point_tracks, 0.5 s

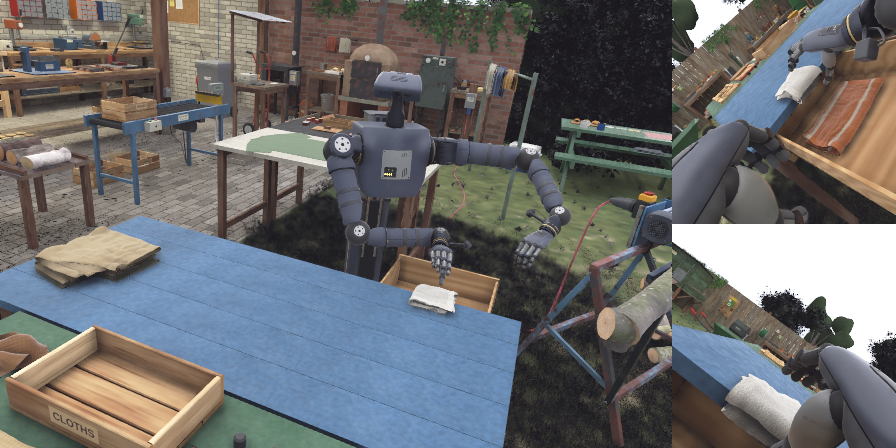R 369 180 1686, -17 89 -42, -4 -43 -90, 84, tips 15 -3 124, 21 96 125, 4 97 125, -12 97 122, -27 95 107. L 665 140 1762, -29 93 22, 75 8 66, 52, tips 15 -13 124, 21 -80 125, 4 -81 125, -12 -81 122, -28 -83 109. Base. Camera 1621, 9 -92 -38
0: (445.5, 243.8, 1.737)
1: (440.5, 280.7, 1.733)
2: (445.3, 270.4, 1.639)
3: (0.015, -0.003, 0.124)
4: (0.021, 0.096, 0.125)
5: (0.004, 0.097, 0.125)
6: (-0.012, 0.097, 0.122)
7: (-0.027, 0.095, 0.107)
10: (533.9, 230.9, 1.736)
11: (526.2, 262.4, 1.786)
12: (516.1, 261.9, 1.739)
13: (0.015, -0.013, 0.124)
14: (0.021, -0.080, 0.125)
15: (0.004, -0.081, 0.125)
16: (-0.012, -0.081, 0.122)
17: (-0.028, -0.083, 0.109)
base: (0.000, 0.000, 0.000)

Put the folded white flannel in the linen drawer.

0: (445.3, 255.4, 1.756)
1: (439.4, 291.8, 1.739)
2: (443.0, 278.8, 1.651)
3: (0.015, -0.002, 0.124)
5: (0.004, 0.097, 0.126)
6: (-0.012, 0.097, 0.121)
7: (-0.028, 0.097, 0.107)
10: (533.9, 231.0, 1.736)
11: (526.2, 262.4, 1.786)
12: (516.1, 261.9, 1.738)
13: (0.015, -0.012, 0.124)
